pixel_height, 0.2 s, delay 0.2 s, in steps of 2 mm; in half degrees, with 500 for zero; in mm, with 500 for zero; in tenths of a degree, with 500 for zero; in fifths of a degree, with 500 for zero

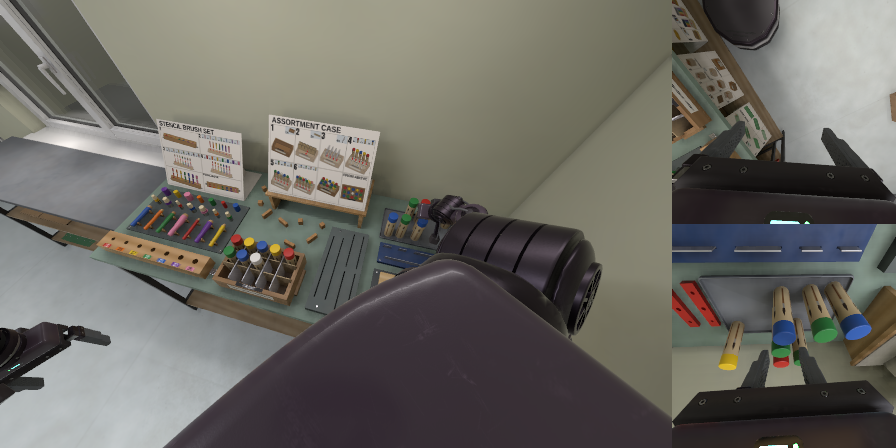R 334 672 519, 10 83 55, -98 0 18, 42. L -557 565 49, 0 100 0, -76 0 -65, 110. Base. Head -41 54. Camera 1632, 0 81 58, 100 0 0

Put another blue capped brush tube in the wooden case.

R423219466501500500500 L070360534500500500500 B500500500
